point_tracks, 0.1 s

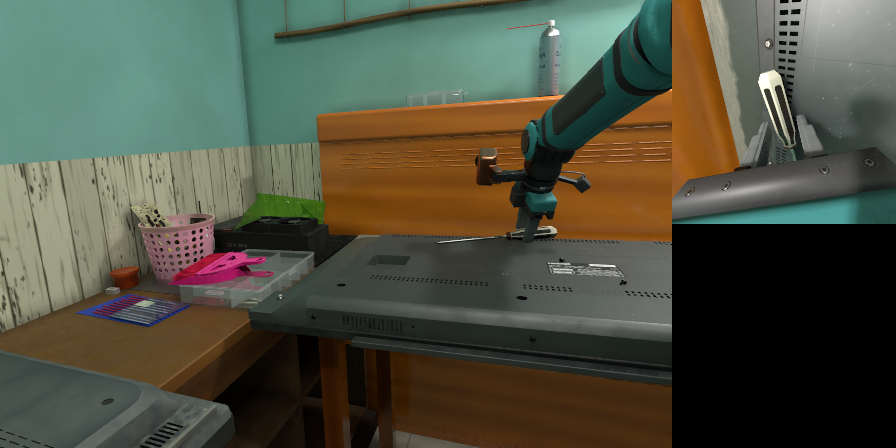R 425 15 976, 6 78 62, -1 62 -78, 36. Camera 320, -5 -98 -20
0: (535.8, 185.0, 0.901)
1: (519.8, 221.8, 0.998)
2: (528.0, 237.6, 0.954)

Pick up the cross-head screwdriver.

0: (535.9, 185.5, 0.901)
1: (519.9, 222.1, 0.998)
2: (528.1, 238.0, 0.954)
